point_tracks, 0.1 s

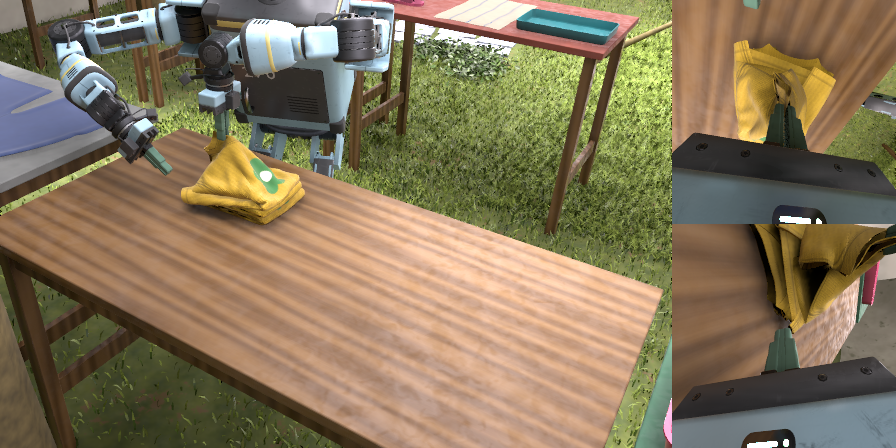R -422 -136 1671, 70 71 6, 57 -51 -64, 0. L -275 -219 1635, -3 84 54, 43 -48 77, 4. Base. Camera 881, 3 -84 -54
0: (130.3, 133.4, 1.663)
1: (163.4, 170.4, 1.677)
2: (166.7, 165.9, 1.664)
10: (218.7, 86.2, 1.569)
11: (224.5, 131.2, 1.644)
12: (219.1, 134.9, 1.625)
base: (0.000, 0.000, 0.000)

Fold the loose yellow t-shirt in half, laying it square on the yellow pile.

0: (130.2, 133.3, 1.663)
1: (163.3, 170.3, 1.677)
2: (166.6, 165.8, 1.664)
10: (220.1, 83.0, 1.564)
11: (225.4, 128.7, 1.636)
12: (220.9, 131.8, 1.621)
